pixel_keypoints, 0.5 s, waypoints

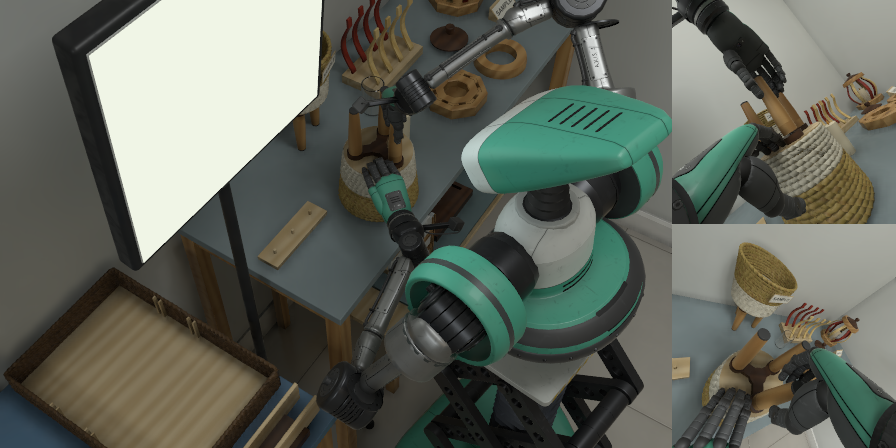R 122 -198 1760, 6 62 78, -21 -76 62, 37, tips 15 20 124, 21 72 125, 4 73 125, -12 73 122, -27 75 109. L 113 -85 1836, -14 -17 97, 27 94 21, 78, tips 15 0 124, 21 -93 125, 4 -93 125, -12 -94 121, -28 -95 107. Base. Camera 1506, -4 -62 -78

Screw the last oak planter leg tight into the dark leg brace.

R558292500572363505543353495t500500500i500500500m500501500r500500500l500499500 L562453503555470502545416504t500500501i500501501m500513499r500501500 B500500500
